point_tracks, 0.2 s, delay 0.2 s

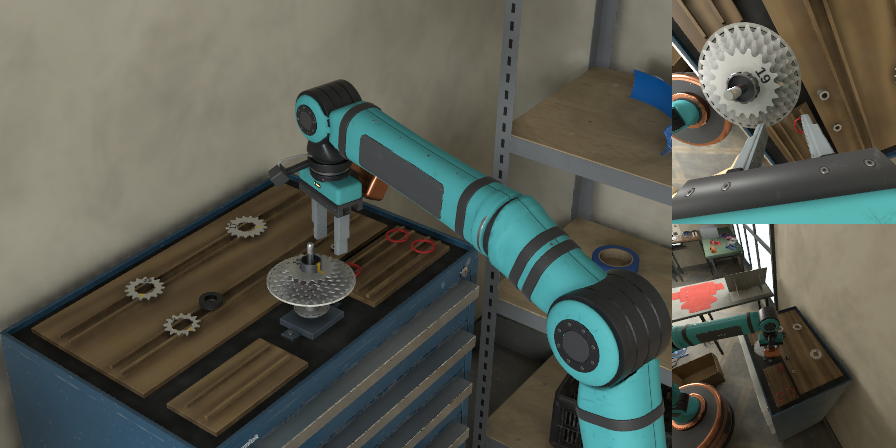R -9 23 1792, 0 86 52, -56 -43 71, 48. Camera 1073, -1 -85 -52
0: (329.1, 171.6, 1.730)
1: (341.6, 246.8, 1.768)
2: (317.9, 228.4, 1.816)

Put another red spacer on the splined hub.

0: (346.9, 184.3, 1.804)
1: (362.0, 254.4, 1.847)
2: (332.1, 239.5, 1.887)
